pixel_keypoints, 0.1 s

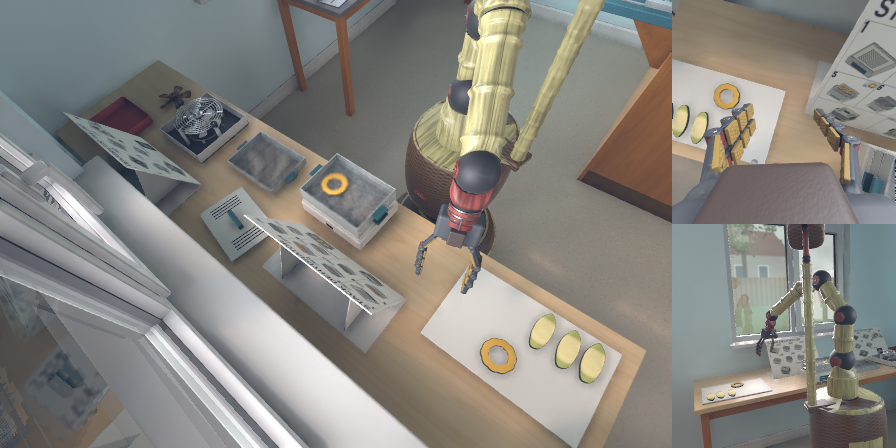R 248 120 847, -6 78 62, -92 -28 27, 95. Base. Camera 1780, -11 -50 -86

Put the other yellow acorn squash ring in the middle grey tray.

R638552500649619499599599497
